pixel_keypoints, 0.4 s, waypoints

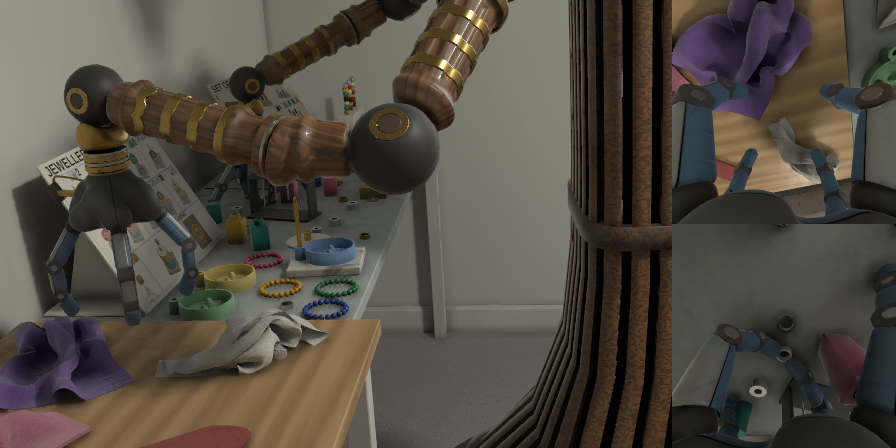R -176 -46 2166, 9 95 29, 61 18 -77, 16, tips 0 -19 162, 139 0 163, 0 16 162, -140 0 163. L -293 99 1305, 9 95 29, -27 -26 93, 137, tips 0 78 179, 78 0 179, 0 -78 179, -78 0 179. Base. Camera 566, -9 -95 -29

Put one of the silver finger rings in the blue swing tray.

R417371494421444491425447497t500503498i488500508m500495497r513500508 L280481500291576501297632498t500500500i500500500m500500500r500500500 B500500500
